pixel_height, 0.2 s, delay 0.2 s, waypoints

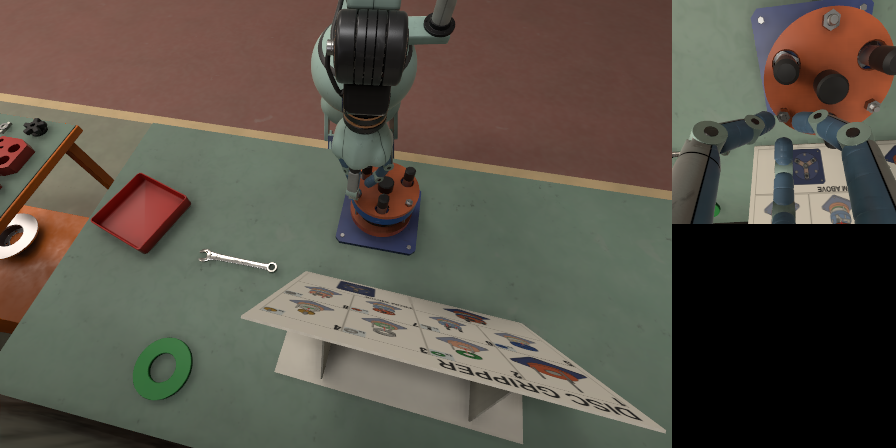R 33 465 336, 0 100 0, 67 0 -74, 19, tips 0 -18 147, 15 9 146, -15 8 146. Base. Camera 614, -2 88 48, 100 2 0

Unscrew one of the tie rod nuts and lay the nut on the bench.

R358183144500593500500t500500500i500500500m500500500 B500500500
